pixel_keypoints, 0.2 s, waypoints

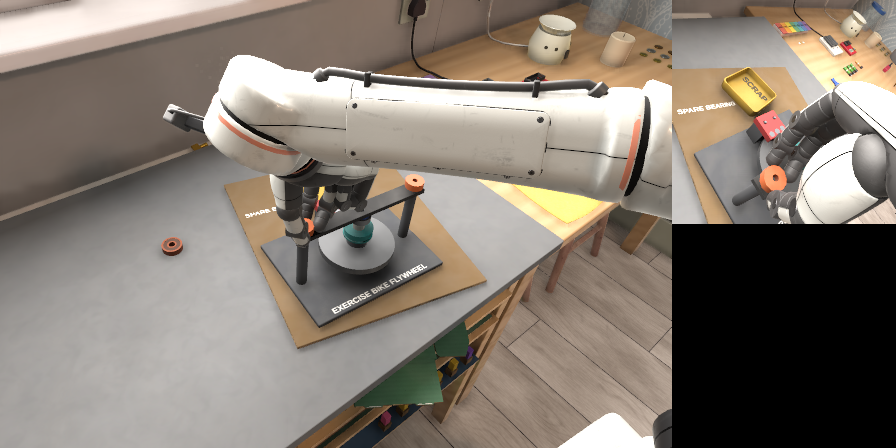R -40 -1 706, -9 70 71, 46 -60 65, 19, tips 16 45 176, 35 89 178, 9 82 177, -14 61 80, -31 60 72. Base. Camera 641, 7 -71 -70

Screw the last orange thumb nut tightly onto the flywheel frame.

R475380484462500484478473488t502500500i500503500m500502500r501500500l499500500 B500500500
